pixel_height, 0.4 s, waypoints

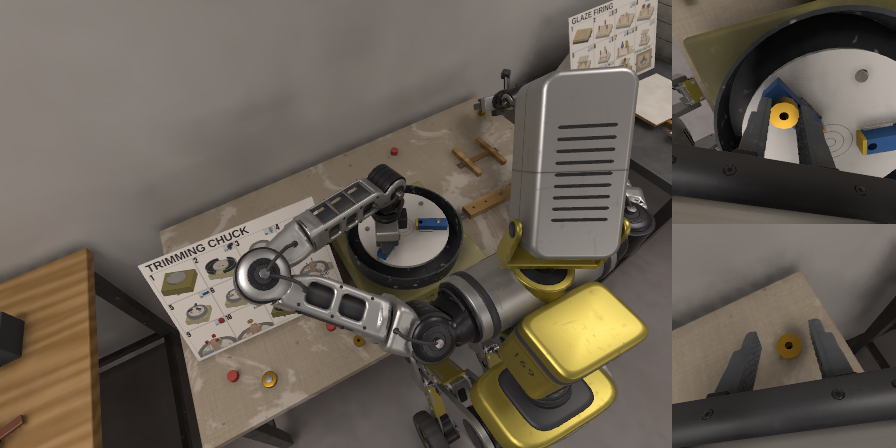R 451 848 1120, -14 64 75, 98 -1 19, 48. L 35 712 456, 0 100 0, 2 0 100, 25. Base. Camera 895, -10 80 59, 99 12 0

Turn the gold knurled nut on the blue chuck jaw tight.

R483104047 L385242183500603500475
